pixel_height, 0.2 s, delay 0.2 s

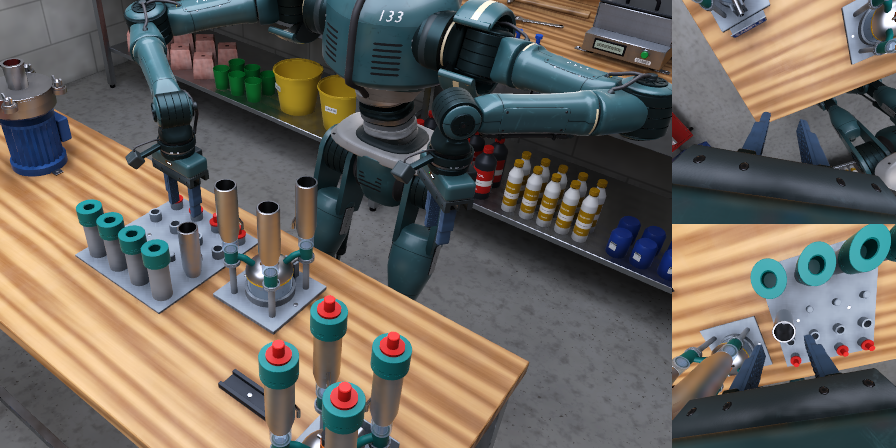R -271 763 1041, 0 100 0, -77 0 64, 55. L 190 643 831, 0 100 0, -27 0 96, 38. Base. Camera 949, 2 61 79, 100 -4 0

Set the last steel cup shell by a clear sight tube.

R185216152499496501500 L436227306
